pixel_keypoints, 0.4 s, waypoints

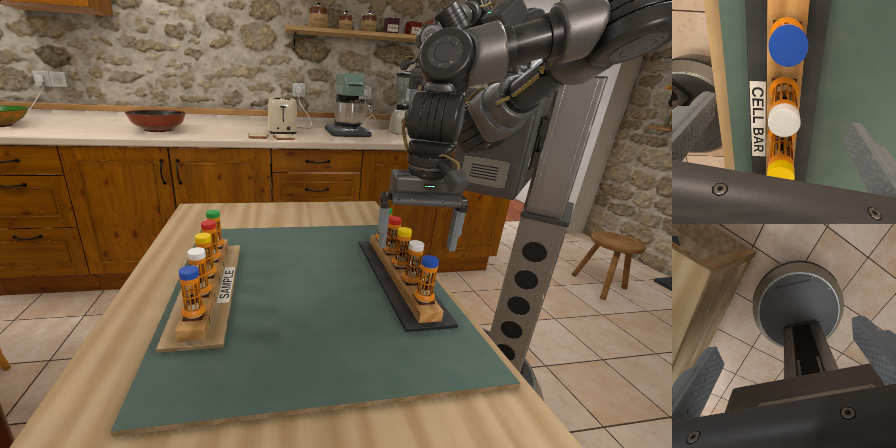R 275 -378 1149, -5 92 38, 58 -29 76, 110. L 141 30 607, -5 92 39, -100 -5 -1, 110. Base. Camera 1222, 5 -92 -38

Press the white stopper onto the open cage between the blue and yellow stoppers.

R587269500 L591398476 B500500500
